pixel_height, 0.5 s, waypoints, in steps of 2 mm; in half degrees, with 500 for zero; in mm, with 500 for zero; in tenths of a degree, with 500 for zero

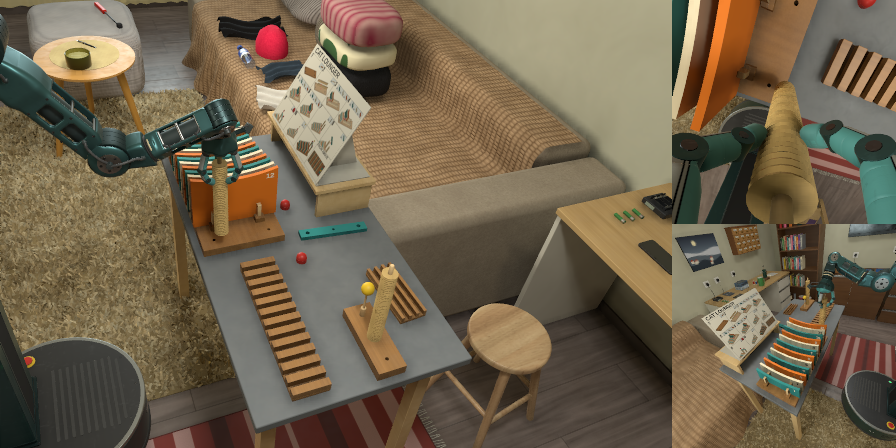R -197 970 1243, 1 100 0, 23 0 -97, 32, tips 0 -25 151, 21 12 151, -21 12 151. Base. Camera 2014, 8 66 75, 99 -11 0

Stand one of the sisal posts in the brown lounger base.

R211181502501480501486t500524488i473483483m528482482 B501500500
